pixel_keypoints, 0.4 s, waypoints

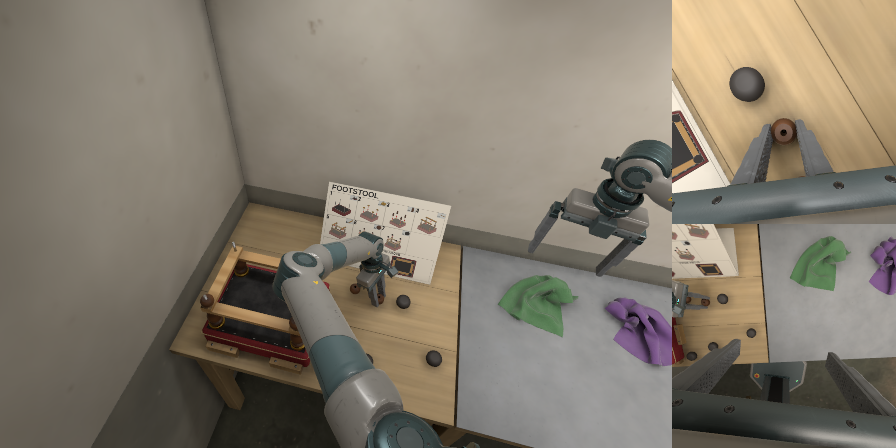R 500 72 819, -2 65 76, 91 34 -26, 128. L 147 257 1303, 18 74 64, -59 60 -53, 35. Base. Camera 1176, 3 -64 -76

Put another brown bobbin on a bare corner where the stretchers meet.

R758495500 L536571490537613492544599488 B500500500
